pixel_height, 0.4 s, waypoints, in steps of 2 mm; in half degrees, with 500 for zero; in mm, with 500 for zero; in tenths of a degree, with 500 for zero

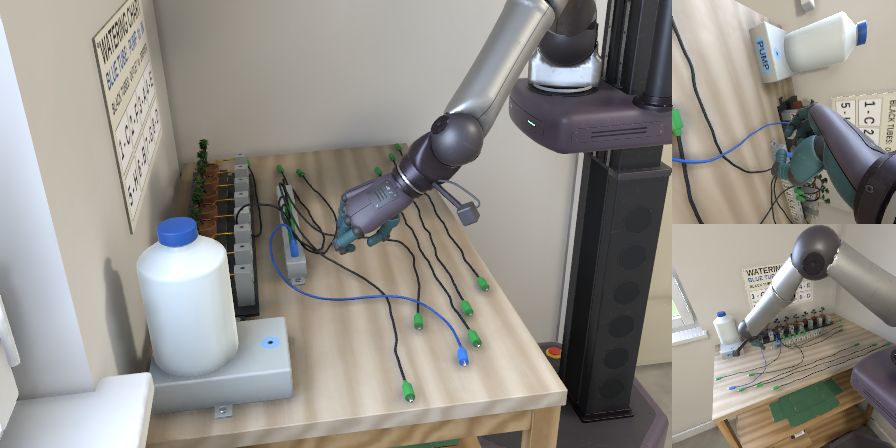R 11 531 989, -25 85 47, -87 1 -50, 12, tips 18 28 107, 17 66 108, 6 44 74, -10 40 66, -21 39 60. Base. Camera 1493, -2 44 90, 100 5 0

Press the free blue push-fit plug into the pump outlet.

R407275473449532480499t500500500i500500500m500499500r500500500l500500500 B500500500
